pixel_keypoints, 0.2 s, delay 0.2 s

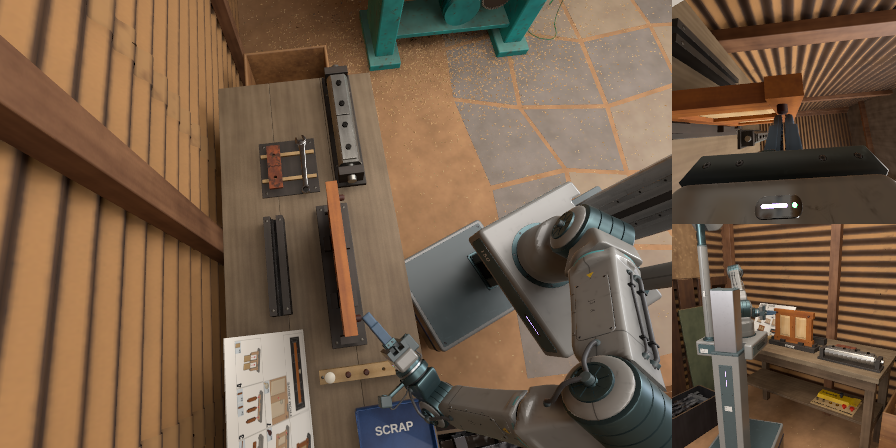R 72 212 775, -65 -73 22, 0 -29 -96, 3. Base. Camera 1072, 0 -29 -96

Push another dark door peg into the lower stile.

R570706500533640504534640496 B500500500
